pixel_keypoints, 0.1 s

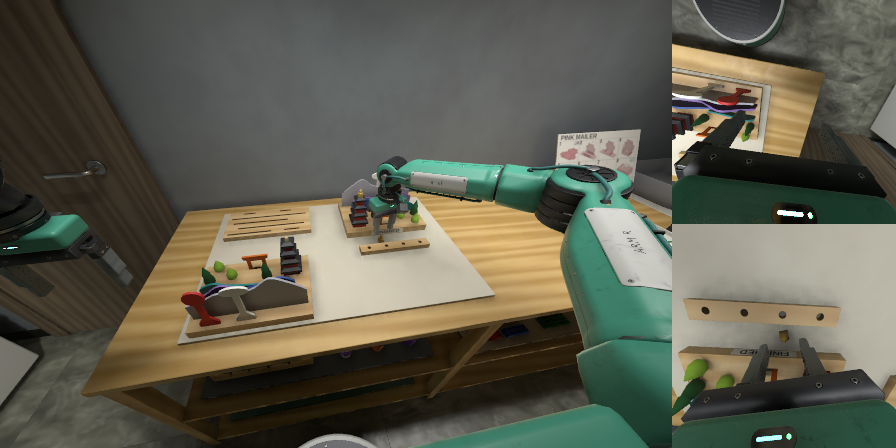R 160 15 764, 0 78 63, -92 24 -30, 45. L -419 97 374, 0 77 63, -99 10 -12, 110. Base. Head -9 39. Camera 568, 0 -77 -63

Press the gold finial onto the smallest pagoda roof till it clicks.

R551460500 L184504500 B500500500
